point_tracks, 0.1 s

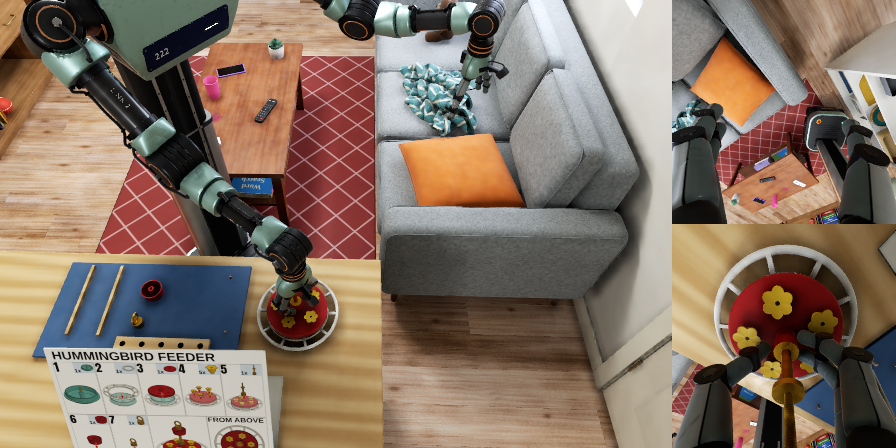R -94 186 1150, -1 57 82, -75 54 -38, 29, tips 0 -24 145, 12 22 146, -12 23 147. L 351 -331 1273, 3 59 80, -67 61 -42, 126, tips 0 75 145, 12 -74 147, -12 -74 147. Base. Camera 1111, -3 -60 -80
0: (292.8, 276.4, 1.052)
1: (303.9, 294.2, 1.160)
2: (288.0, 306.4, 1.141)
3: (0.000, -0.024, 0.145)
4: (0.012, 0.022, 0.146)
5: (-0.012, 0.023, 0.147)
10: (475.9, 60.2, 1.176)
11: (451.0, 113.2, 1.242)
12: (481.3, 85.9, 1.304)
13: (0.000, 0.075, 0.145)
14: (0.012, -0.074, 0.147)
15: (-0.012, -0.074, 0.147)
base: (0.000, 0.000, 0.000)

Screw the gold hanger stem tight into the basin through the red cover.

0: (292.3, 276.2, 1.053)
1: (299.9, 291.7, 1.165)
2: (291.4, 308.9, 1.139)
3: (0.000, -0.023, 0.145)
4: (0.012, 0.023, 0.146)
10: (475.9, 60.2, 1.176)
11: (451.0, 113.2, 1.242)
12: (481.3, 86.0, 1.304)
